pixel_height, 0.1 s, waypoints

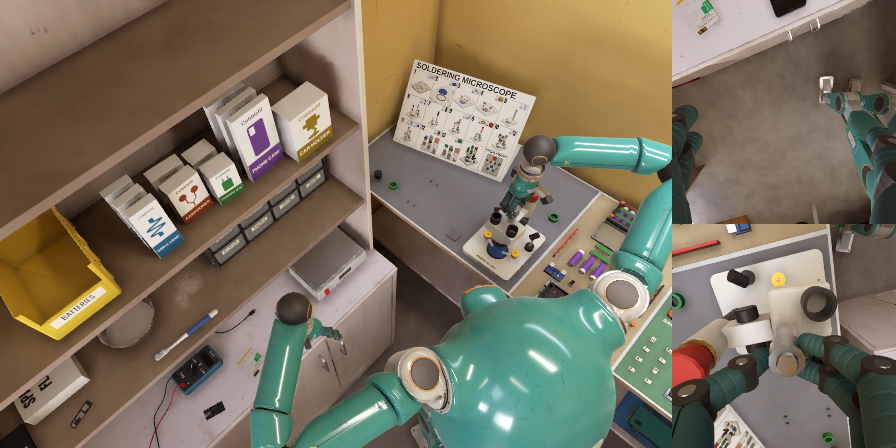R 398 1123 755, -1 100 -1, -83 -1 -56, 17, tips 0 -17 145, 12 18 146, -12 16 146. L -168 1146 387, 0 100 0, 94 0 33, 126, tips 0 75 145, 12 -74 147, -12 -74 147. Base. Camera 1350, -8 84 54, 100 9 0

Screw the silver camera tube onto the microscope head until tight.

R515207228500554500486t500521490i500481492m500484493 L309346205500500500500 B500500500
